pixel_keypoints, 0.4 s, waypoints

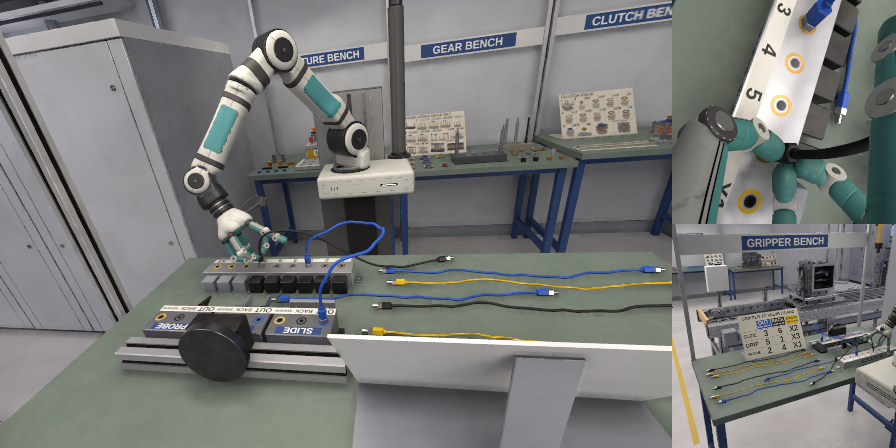R -207 91 827, 59 80 10, -57 51 -64, 9, tips 0 -13 134, 99 -32 140, 9 12 135, -5 8 130, -100 -33 140. Base. Camera 473, -11 -91 -41

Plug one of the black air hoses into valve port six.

R395496498425546495420552502t500513490i501500500m491489489r504495496l500500500 B500500500
